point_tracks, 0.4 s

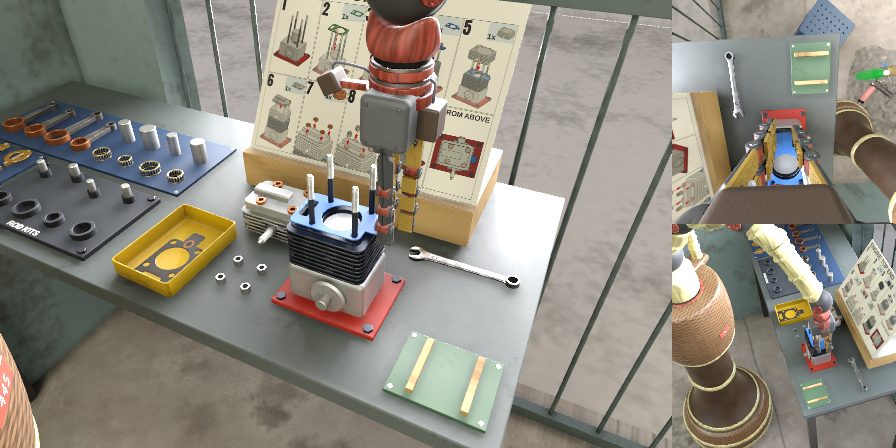R 68 -3 622, 2 79 62, -46 56 -69, 24. Camera 542, -1 -78 -62
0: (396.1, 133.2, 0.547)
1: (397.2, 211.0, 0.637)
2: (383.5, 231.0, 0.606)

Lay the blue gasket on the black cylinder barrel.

0: (396.2, 136.2, 0.550)
1: (395.9, 215.1, 0.637)
2: (384.9, 231.2, 0.612)
